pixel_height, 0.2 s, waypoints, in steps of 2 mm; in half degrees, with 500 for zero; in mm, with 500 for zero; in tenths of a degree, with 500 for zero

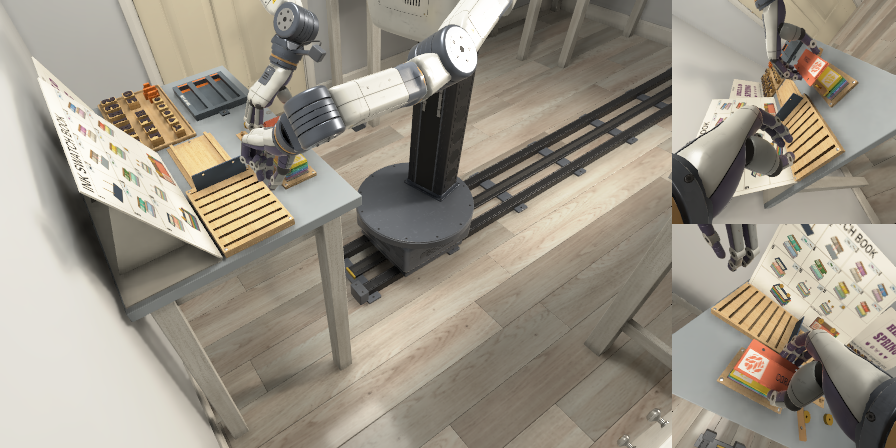R -167 567 838, 7 100 -4, -82 4 -57, 55, tips 15 11 124, 21 80 126, 4 80 126, -12 80 122, -27 77 109. L -157 529 627, -31 95 -7, 53 11 -84, 13, tips 15 -33 124, 24 -61 125, 6 -61 126, -10 -40 66, -21 -39 60. Base. Camera 1467, -5 72 69, 100 6 0

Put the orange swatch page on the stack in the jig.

R278135442501501501485t500506500i500496500m500498500r500499500l500501500 L267178469498499501501t500501500i500500500m500500500r500499500l500500500 B500500500
